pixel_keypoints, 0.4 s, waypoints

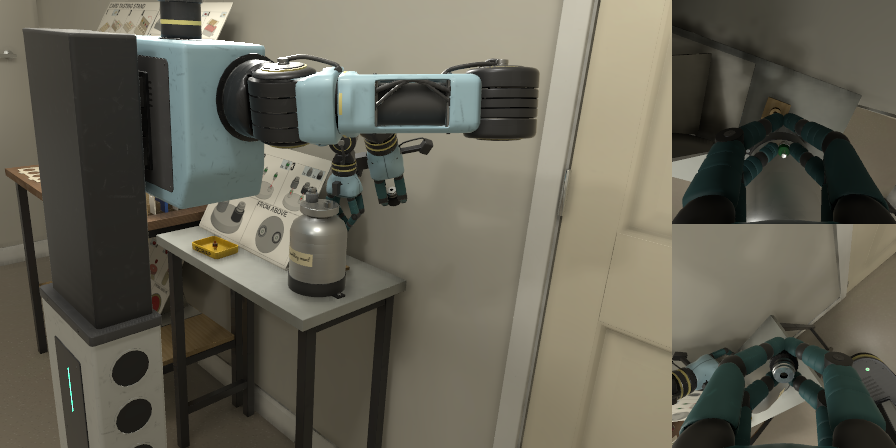R 114 -55 1162, 22 67 71, 4 72 -69, 0, tips 19 -5 130, 19 7 130, -19 5 130, -19 -6 130. L 22 -2 1454, 2 91 42, 88 19 -44, 0, tips 19 6 130, 19 -7 131, -19 -13 131, -19 13 131. Base. Camera 588, 4 -95 -32

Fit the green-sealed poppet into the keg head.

R546391500555451502556464498t499509495i500484492m500485492r500516492 L513385460518459455513456460t500498500i500503500m500505498r500495498 B500500500
